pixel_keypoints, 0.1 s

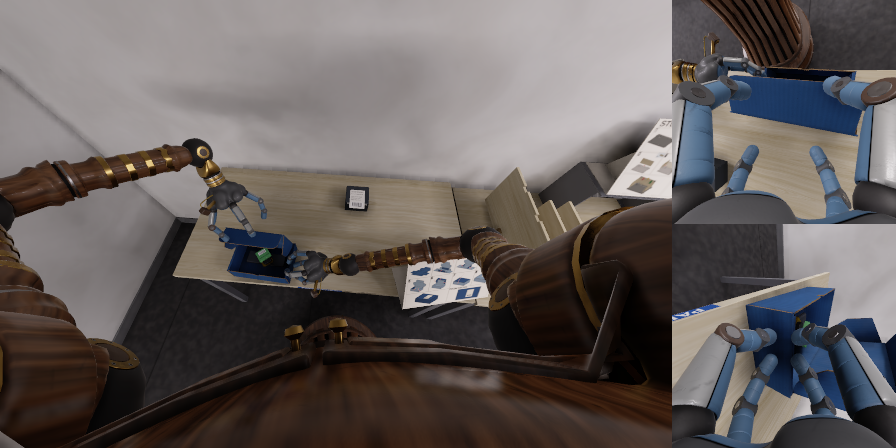R -187 189 964, -85 14 51, -26 -95 -16, 36, tips 0 -28 179, 27 0 179, 0 27 179, -27 0 179. L -334 5 830, 28 77 58, -77 54 -35, 131, tips 0 80 179, 70 0 179, 0 -71 179, -73 0 179. Base. Camera 1010, 0 -49 -87

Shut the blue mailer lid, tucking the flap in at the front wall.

R478563506458571506455558508t500500500i496487498m489492496r500501500 L392461507393516511425487503t500491500i492500500m500508500r512500500 B500500500
